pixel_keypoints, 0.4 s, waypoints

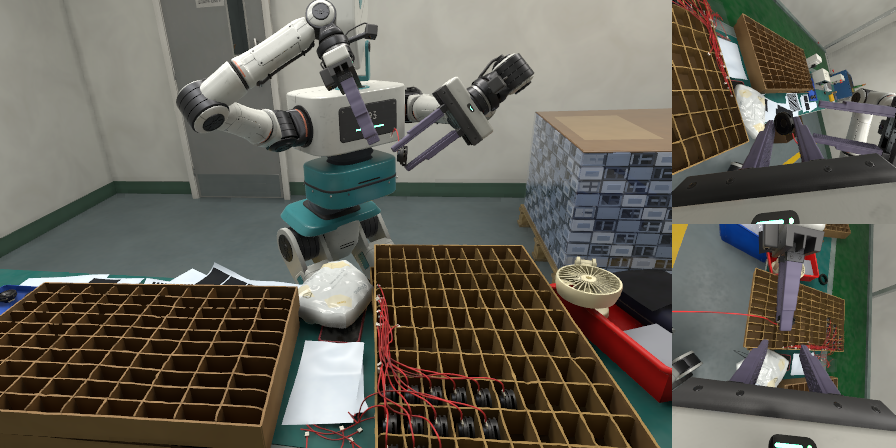R 69 -179 879, 39 92 -6, -18 1 -98, 59. L 136 -136 875, -80 60 11, -61 -78 -15, 35. Camera 554, -6 -91 -41

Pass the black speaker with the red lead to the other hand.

R529263484552351490550340489 L616342500560383501574412500
